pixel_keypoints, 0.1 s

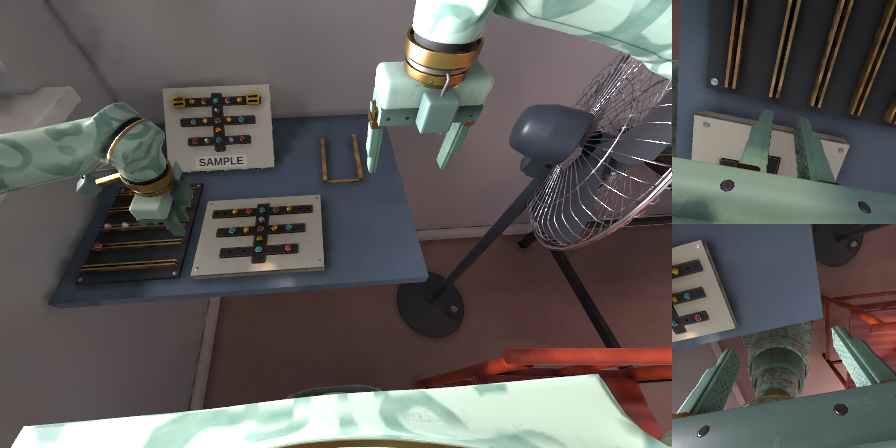R 101 -89 375, 0 56 83, 100 -6 4, 90. L -312 -1 542, -12 55 82, -8 -83 55, 22. Base. Camera 505, 0 -55 -83

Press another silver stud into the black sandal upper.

R597270500 L290433512323480509317506510 B500500500
